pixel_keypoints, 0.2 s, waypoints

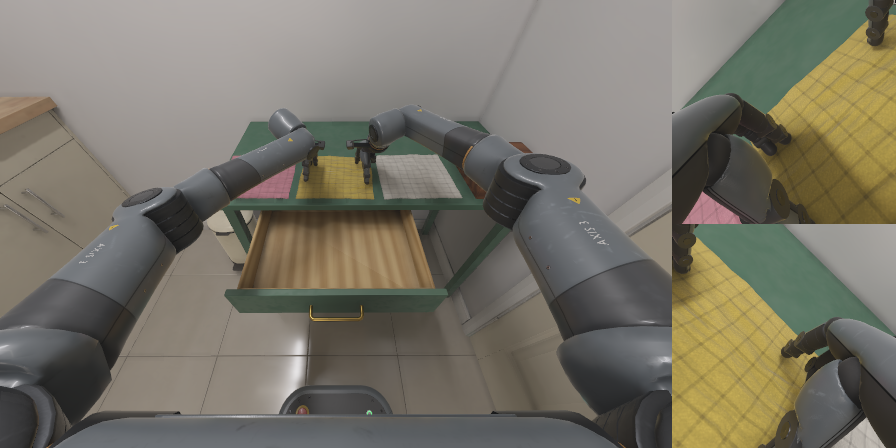R 94 -187 772, 0 66 75, -12 -74 66, 72, tips 17 -13 121, 29 106 124, 6 44 75, -13 40 67. L -92 -192 777, -1 66 76, -17 74 -65, 75, tips 15 -1 125, 28 -92 127, 6 -93 128, -16 -91 125. Base. Head 0 49. Camera 1285, 0 -66 -75

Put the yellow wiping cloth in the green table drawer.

R530369502529433496524407505t500499500i500500500m500501500r500500500 L470369504469434494477404512t501515497i502485496m500486496r499486496 B500500500 E500500
